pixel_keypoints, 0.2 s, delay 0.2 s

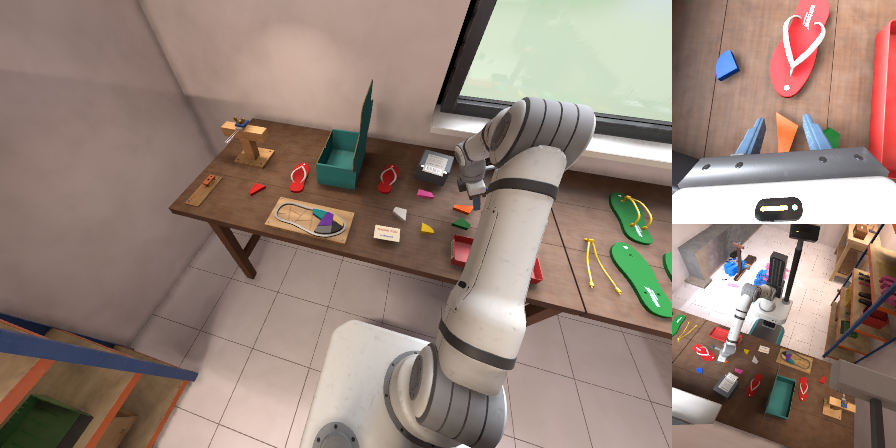R 494 -84 849, 45 57 69, -9 80 -60, 53. Base. Camera 685, 0 -60 -80

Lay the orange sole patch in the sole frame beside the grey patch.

R631439528631464521634482529 B500500500
